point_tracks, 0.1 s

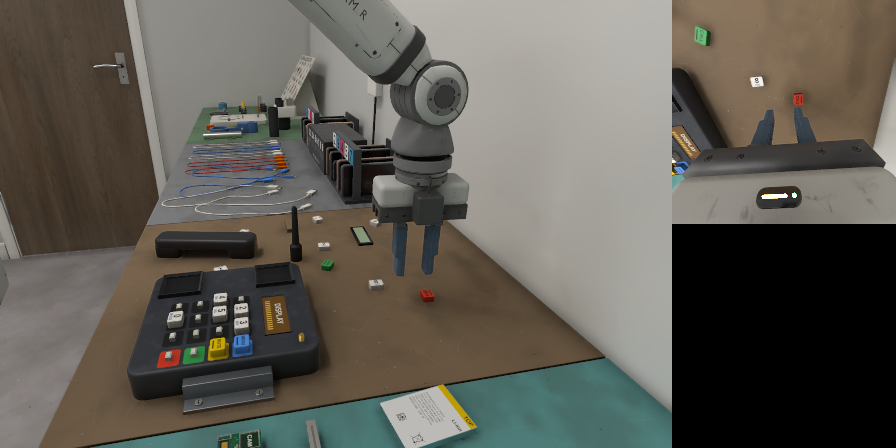R 105 55 571, 0 92 40, 99 -5 11, 28. Base. Camera 339, 0 -92 -40
0: (419.5, 178.4, 0.523)
1: (395.0, 264.6, 0.568)
2: (429.6, 262.5, 0.574)
base: (0.000, 0.000, 0.000)

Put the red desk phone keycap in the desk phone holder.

0: (433.9, 188.4, 0.535)
1: (409.3, 271.9, 0.581)
2: (443.1, 269.7, 0.585)
